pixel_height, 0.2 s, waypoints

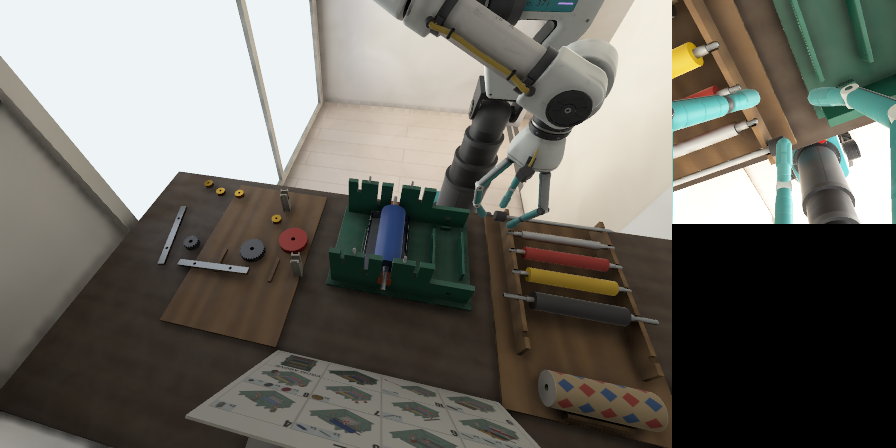R 329 505 431, -1 100 0, -42 0 91, 49, tips 0 -31 200, 27 15 200, -27 16 200. Base. Camera 644, -3 77 63, 100 4 0

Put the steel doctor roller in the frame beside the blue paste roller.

R540212138500541499499t500500500i499500500m500500500 B500500500
